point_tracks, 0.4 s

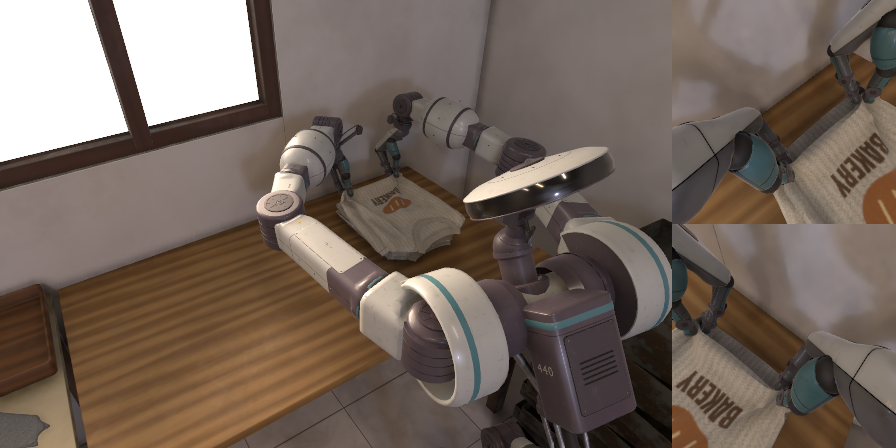R 206 -185 1722, 22 96 15, -62 2 78, 0, tips 19 46 153, 31 63 155, 6 63 155. L 40 -113 1635, 35 91 20, 25 11 -96, 0, tips 24 -43 154, 29 -64 155, 7 -63 154. Base. Camera 962, -3 -81 -58
0: (385.1, 139.4, 1.704)
1: (393.7, 171.8, 1.714)
2: (389.8, 172.4, 1.730)
3: (0.019, 0.046, 0.153)
4: (0.031, 0.063, 0.155)
5: (0.006, 0.063, 0.155)
10: (334.5, 157.5, 1.611)
11: (347.5, 190.4, 1.625)
12: (345.9, 190.1, 1.645)
13: (0.024, -0.043, 0.154)
14: (0.029, -0.064, 0.155)
15: (0.007, -0.063, 0.154)
base: (0.000, 0.000, 0.000)

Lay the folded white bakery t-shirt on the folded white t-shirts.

0: (382.7, 140.2, 1.721)
1: (391.7, 172.2, 1.730)
2: (387.9, 172.9, 1.746)
3: (0.025, 0.081, 0.138)
4: (0.028, 0.040, 0.144)
5: (0.007, 0.052, 0.149)
10: (332.8, 157.8, 1.628)
11: (346.0, 190.3, 1.640)
12: (344.5, 190.1, 1.660)
13: (0.025, -0.079, 0.138)
14: (0.028, -0.041, 0.144)
15: (0.007, -0.053, 0.148)
